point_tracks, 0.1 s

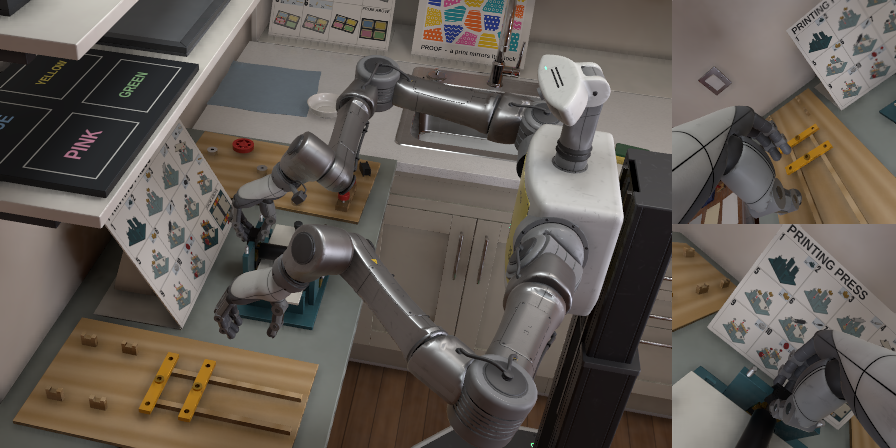R -176 21 1797, -7 79 61, -99 -12 5, 16, tips 16 34 134, 25 67 135, 6 66 135, -11 64 131. L -141 175 1458, -6 80 60, 98 16 -11, 47, tips 13 -19 134, 25 -82 135, 6 -83 135, -12 -83 131. Base. Camera 1235, 6 -80 -60
0: (252.5, 187.1, 1.724)
1: (260.4, 234.1, 1.797)
2: (243.8, 232.1, 1.798)
3: (0.016, 0.034, 0.134)
4: (0.025, 0.067, 0.135)
5: (0.006, 0.066, 0.135)
6: (-0.011, 0.064, 0.131)
10: (253.4, 271.8, 1.386)
11: (271.9, 328.2, 1.455)
12: (234.4, 321.4, 1.462)
13: (0.013, -0.019, 0.134)
14: (0.025, -0.082, 0.135)
15: (0.006, -0.083, 0.135)
16: (-0.012, -0.083, 0.131)
base: (0.000, 0.000, 0.000)

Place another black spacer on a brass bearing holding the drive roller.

0: (252.7, 191.3, 1.730)
1: (257.2, 237.6, 1.802)
2: (247.7, 236.5, 1.803)
3: (0.015, 0.060, 0.124)
4: (0.023, 0.053, 0.130)
5: (0.006, 0.057, 0.132)
6: (-0.011, 0.059, 0.129)
10: (253.5, 271.8, 1.386)
11: (272.0, 328.2, 1.454)
12: (234.5, 321.5, 1.462)
13: (0.013, -0.020, 0.134)
